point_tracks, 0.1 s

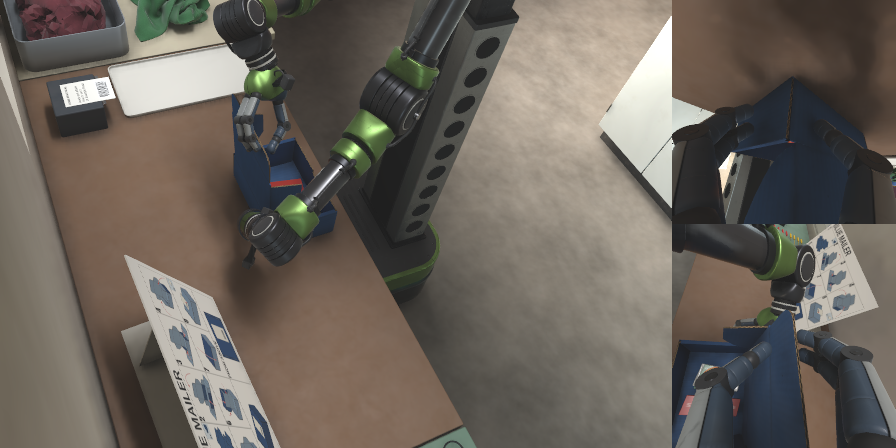R -142 -153 1242, -8 100 5, -72 -2 -69, 26, tips 0 -22 145, 12 21 146, -12 21 146. L -129 17 1399, 19 8 98, -89 -41 21, 66, tips 0 42 146, 12 -41 147, -12 -41 147. Base. Camera 1223, 14 -57 -81
0: (265.8, 80.8, 1.236)
1: (270.9, 144.7, 1.258)
2: (251.8, 142.3, 1.226)
3: (0.000, -0.022, 0.145)
4: (0.012, 0.021, 0.146)
5: (-0.012, 0.021, 0.146)
10: (258.5, 226.8, 1.281)
11: (258.5, 222.7, 1.408)
12: (292.9, 238.9, 1.390)
13: (0.000, 0.042, 0.146)
14: (0.012, -0.041, 0.147)
15: (-0.012, -0.041, 0.147)
base: (0.000, 0.000, 0.000)

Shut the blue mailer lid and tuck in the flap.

0: (265.6, 80.8, 1.236)
1: (270.3, 144.6, 1.257)
2: (252.0, 142.3, 1.227)
3: (0.000, -0.020, 0.145)
4: (0.012, 0.019, 0.146)
5: (-0.012, 0.019, 0.146)
10: (258.6, 226.7, 1.282)
11: (258.7, 222.6, 1.408)
12: (292.9, 238.9, 1.390)
